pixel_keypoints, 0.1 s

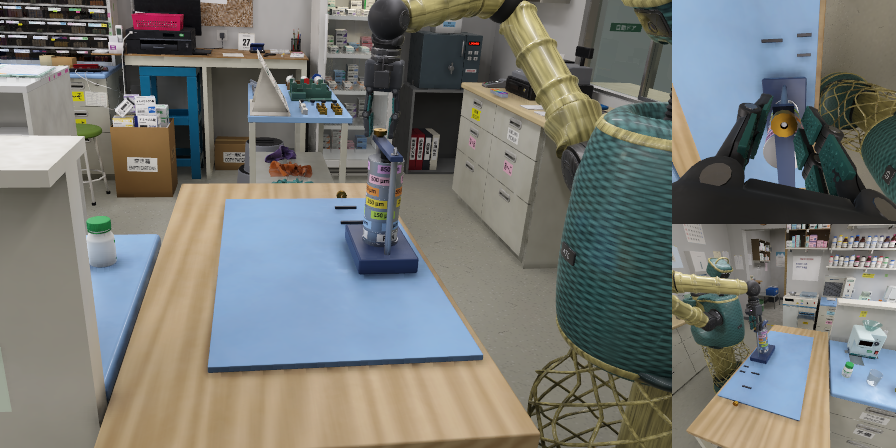R 99 -215 1324, -5 93 37, 98 11 -16, 38. Base. Camera 581, 4 -93 -37

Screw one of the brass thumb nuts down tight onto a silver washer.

R547273500529353501558357499 B500500500
